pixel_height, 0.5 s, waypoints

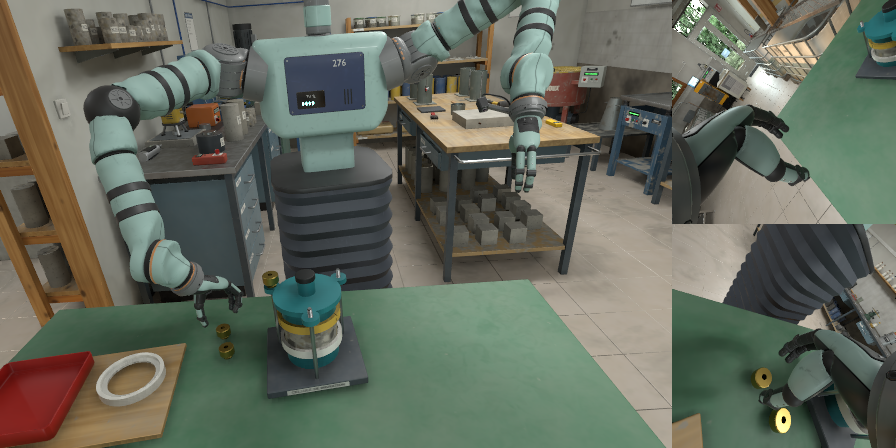R -277 514 699, -1 100 0, 70 1 71, 53, tips 13 6 104, 20 72 105, 5 72 105. L 326 271 736, 0 100 0, 18 0 98, 55, tips 13 -5 105, 20 -73 106, 5 -73 105. Base. Camera 574, -3 42 91, 100 7 0

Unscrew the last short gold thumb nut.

R217278149500612500501t500499500i500499500m500500500 L517178304500500500501t500500500i500500500m500500500 B500500500
